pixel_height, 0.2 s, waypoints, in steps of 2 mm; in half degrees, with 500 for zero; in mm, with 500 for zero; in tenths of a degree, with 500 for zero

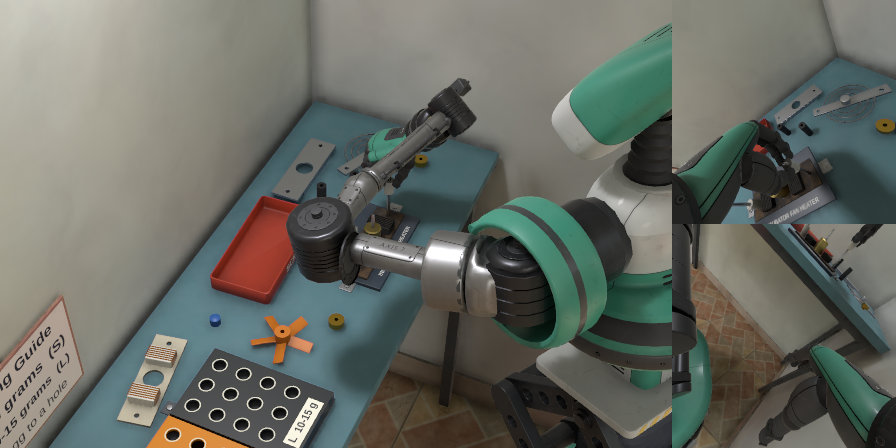R 466 1430 1321, 0 100 1, -99 0 17, 96, tips 15 -12 123, 21 106 124, 4 106 125, -12 107 122, -28 104 102. L 94 1221 1360, 0 100 0, 91 0 -42, 9, tips 15 -35 124, 24 -60 125, 6 -58 125, -9 -40 58, -21 -39 53. Base. Camera 2123, 0 70 71, 100 0 0

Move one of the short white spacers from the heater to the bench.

R586276346500501500500t500500500m500500500r500500500l500500500 L390153476500501500491t501485495i499507498m501505498r499499498l500499499 B500500500
